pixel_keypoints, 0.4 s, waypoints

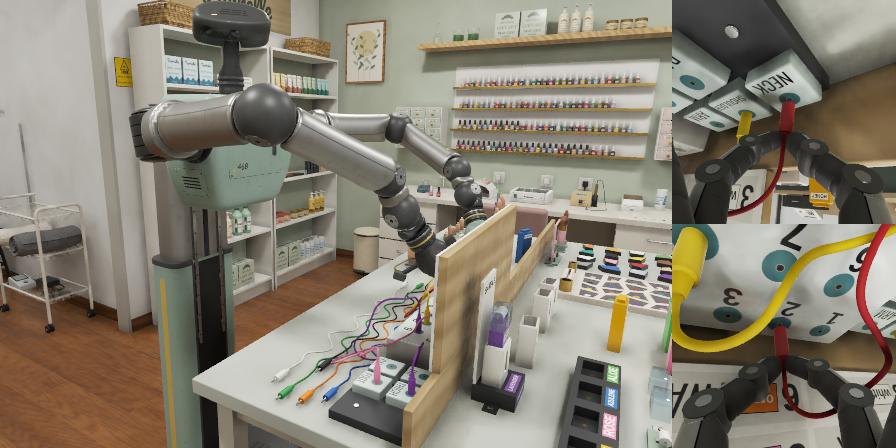R 270 156 986, 59 78 18, 7 -28 96, 1, tips 0 -11 144, 23 98 133, 0 8 146, -23 98 133. L 405 131 1203, 16 91 -39, 95 -3 31, 1, tips 0 10 145, 23 -95 136, 0 -8 147, -23 -98 133. Base. Camera 1323, 1 -97 -23

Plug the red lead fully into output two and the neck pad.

R592551501624618504623613498t500517492i500489507m500475486r500490507 L640517504655579503652579506t500482491i500507505m500527485r500509507 B500500500
